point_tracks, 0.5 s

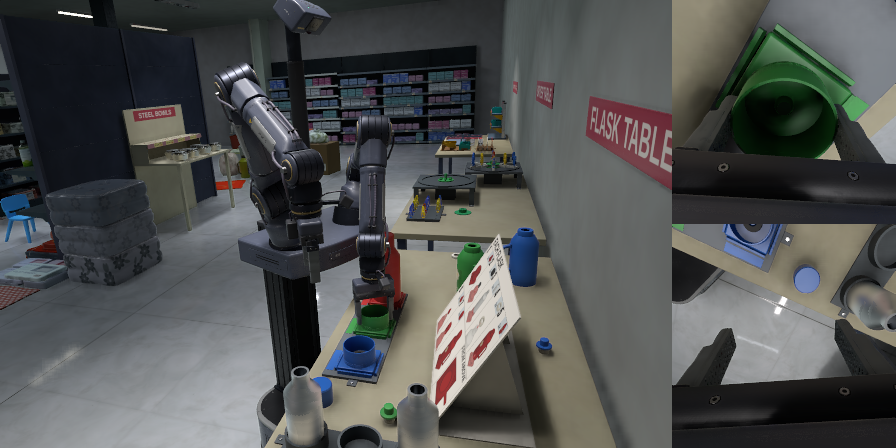R -53 97 971, 7 95 30, 20 28 -94, 90. L 111 268 1273, 6 95 31, -98 12 -17, 80. Base. Camera 690, -6 -95 -30
0: (305.9, 214.7, 0.935)
1: (307.0, 258.1, 1.023)
2: (314.7, 277.0, 0.920)
10: (372.0, 278.2, 1.236)
11: (356.7, 319.0, 1.264)
12: (390.3, 313.5, 1.281)
base: (0.000, 0.000, 0.000)

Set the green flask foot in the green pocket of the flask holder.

0: (305.9, 214.7, 0.935)
1: (306.9, 258.1, 1.023)
2: (314.5, 277.0, 0.920)
10: (372.0, 278.3, 1.236)
11: (354.7, 319.4, 1.264)
12: (392.3, 313.3, 1.282)
